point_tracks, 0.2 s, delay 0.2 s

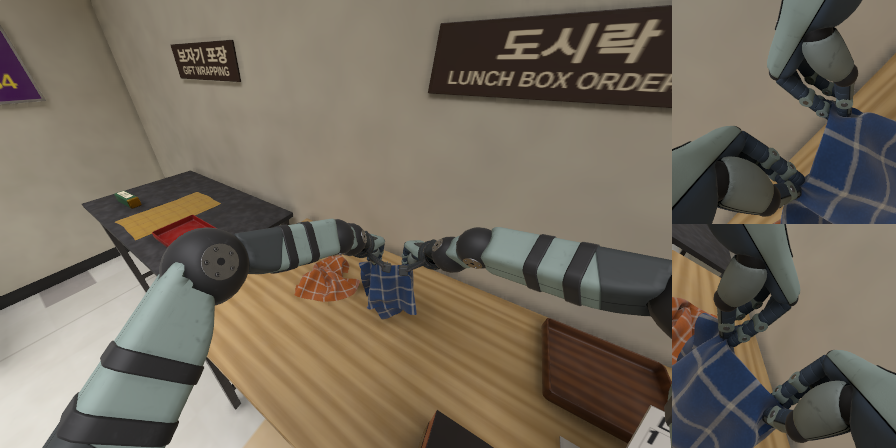R 194 116 662, -6 71 71, -9 -71 70, 0, tips 12 33 104, 17 44 106, 4 48 104, -10 40 102. L 114 105 679, 14 74 66, -52 62 -59, 0, tips 9 -36 103, 18 -41 105, 4 -48 105, -11 -40 103. Base. Camera 695, 0 -83 -56
0: (418.7, 235.9, 0.578)
1: (406.6, 268.1, 0.655)
2: (404.4, 262.0, 0.669)
3: (0.012, 0.033, 0.104)
4: (0.017, 0.044, 0.106)
5: (0.004, 0.048, 0.104)
6: (-0.010, 0.040, 0.102)
10: (374.0, 229.8, 0.600)
11: (373.8, 262.9, 0.673)
12: (376.7, 257.9, 0.685)
13: (0.009, -0.036, 0.103)
14: (0.018, -0.041, 0.105)
15: (0.004, -0.048, 0.105)
16: (-0.011, -0.040, 0.103)
base: (0.000, 0.000, 0.000)

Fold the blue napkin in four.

0: (418.4, 236.9, 0.576)
1: (406.7, 268.8, 0.655)
2: (404.8, 262.7, 0.669)
3: (0.014, 0.046, 0.099)
4: (0.017, 0.032, 0.101)
5: (0.004, 0.046, 0.103)
10: (374.1, 229.8, 0.600)
11: (374.2, 262.8, 0.674)
12: (377.4, 257.7, 0.685)
13: (0.014, -0.048, 0.098)
14: (0.017, -0.033, 0.102)
15: (0.004, -0.046, 0.104)
16: (-0.011, -0.041, 0.102)
